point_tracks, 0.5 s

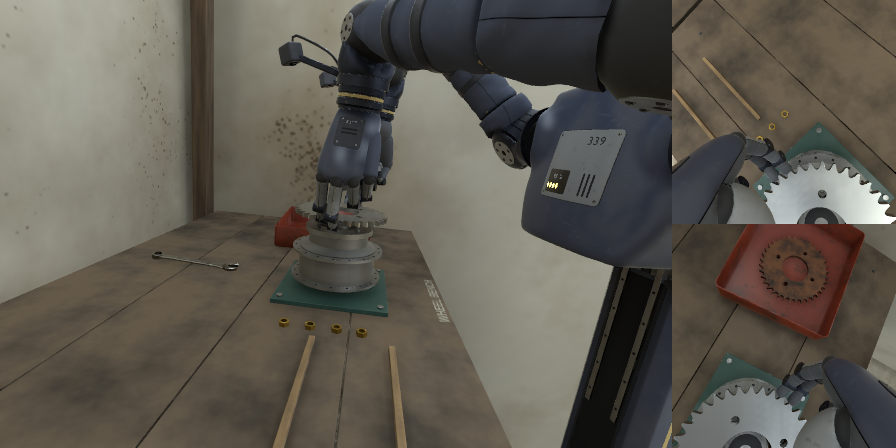R 28 -57 612, -28 89 -37, 9 41 91, 61, tips 15 9 124, 24 85 125, 7 84 125, -10 40 66, -21 39 59. L 2 -34 511, 2 60 80, 28 -77 57, 60, tips 15 -9 125, 24 -84 125, 6 -85 125, -10 -40 66, -21 -39 60. Base. Camera 246, 8 -97 -23
0: (366.7, 138.0, 0.657)
1: (349.2, 179.4, 0.576)
2: (351.5, 201.6, 0.649)
3: (0.015, 0.009, 0.124)
4: (0.024, 0.085, 0.125)
5: (0.007, 0.084, 0.125)
6: (-0.010, 0.040, 0.066)
7: (-0.021, 0.039, 0.059)
10: (335.0, 135.7, 0.415)
11: (343.8, 181.4, 0.534)
12: (328.6, 220.7, 0.488)
13: (0.015, -0.009, 0.125)
14: (0.024, -0.084, 0.125)
15: (0.006, -0.085, 0.125)
16: (-0.010, -0.040, 0.066)
17: (-0.021, -0.039, 0.060)
base: (0.000, 0.000, 0.000)

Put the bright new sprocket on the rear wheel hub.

0: (365.9, 145.5, 0.654)
1: (348.4, 188.7, 0.577)
2: (350.0, 207.1, 0.635)
4: (0.022, 0.066, 0.124)
5: (0.006, 0.072, 0.124)
7: (-0.021, 0.039, 0.060)
10: (335.8, 148.3, 0.425)
11: (344.3, 192.1, 0.541)
12: (331.8, 224.6, 0.505)
14: (0.023, -0.073, 0.125)
15: (0.006, -0.065, 0.122)
